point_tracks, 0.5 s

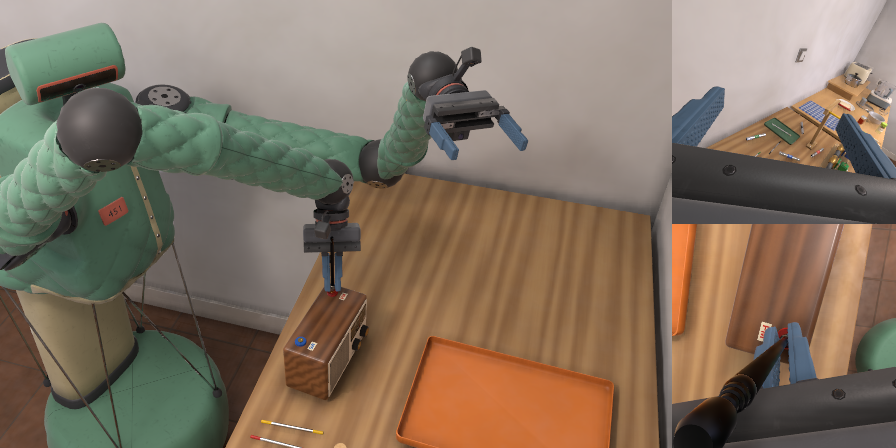R -7 121 1477, 2 97 23, -100 2 -3, 10. L 235 -121 1151, 31 65 -69, -95 15 -29, 110. Base. Camera 1171, 0 -77 -63
0: (330.5, 225.0, 1.450)
1: (339.1, 283.2, 1.477)
2: (324.2, 283.6, 1.476)
10: (453.3, 103.2, 1.233)
11: (448.3, 150.0, 1.132)
12: (522.3, 140.2, 1.169)
base: (0.000, 0.000, 0.000)

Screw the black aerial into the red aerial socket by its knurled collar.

0: (326.3, 225.1, 1.449)
1: (342.7, 281.5, 1.481)
2: (320.8, 284.6, 1.475)
10: (453.6, 103.1, 1.233)
11: (448.6, 150.0, 1.132)
12: (522.6, 140.3, 1.170)
